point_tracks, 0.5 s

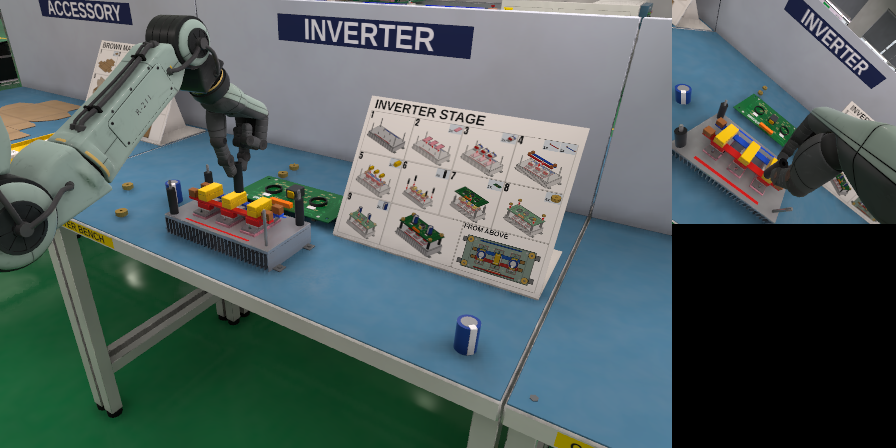R -180 -110 928, 0 89 46, 49 -40 77, 4, tips 21 38 148, 22 69 150, 8 54 76, -13 52 67. Base. Camera 517, 0 -89 -46
0: (230.7, 98.0, 0.873)
1: (232.8, 165.4, 0.919)
2: (241.2, 161.3, 0.938)
3: (0.021, 0.038, 0.148)
4: (0.022, 0.069, 0.150)
5: (0.008, 0.054, 0.076)
6: (-0.013, 0.052, 0.067)
base: (0.000, 0.000, 0.000)

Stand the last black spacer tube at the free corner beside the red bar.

0: (256.2, 109.3, 0.825)
1: (257.3, 179.4, 0.872)
2: (264.9, 175.8, 0.887)
3: (0.022, 0.050, 0.145)
4: (0.024, 0.058, 0.147)
5: (0.008, 0.053, 0.077)
